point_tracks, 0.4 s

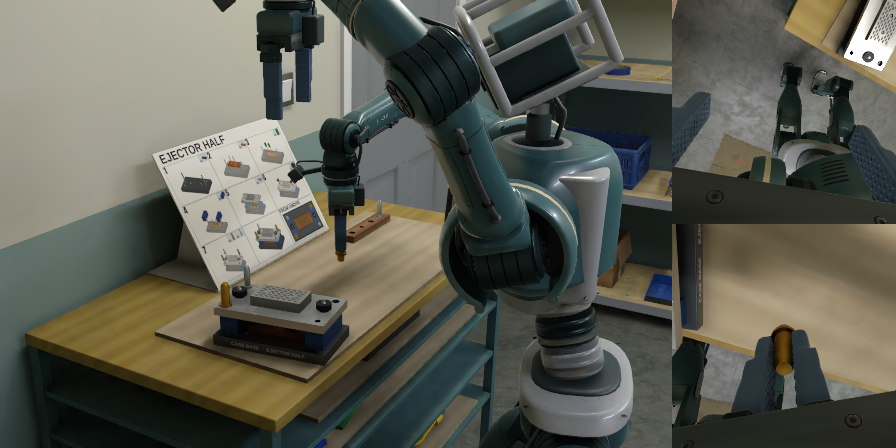R 9 35 1582, 1 94 34, -3 -34 94, 14. L -62 -164 1104, 0 94 34, 27 -32 91, 110. Base. Camera 713, 0 -94 -34
0: (339.2, 181.2, 1.541)
1: (339.9, 244.4, 1.565)
2: (339.2, 237.9, 1.598)
10: (286.7, 7.9, 1.063)
11: (303.6, 91.5, 1.163)
12: (272.1, 110.0, 1.045)
base: (0.000, 0.000, 0.000)

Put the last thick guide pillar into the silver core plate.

0: (335.7, 196.2, 1.459)
1: (337.8, 261.1, 1.490)
2: (334.2, 257.1, 1.508)
10: (286.7, 8.0, 1.063)
11: (303.6, 91.5, 1.162)
12: (272.1, 110.1, 1.045)
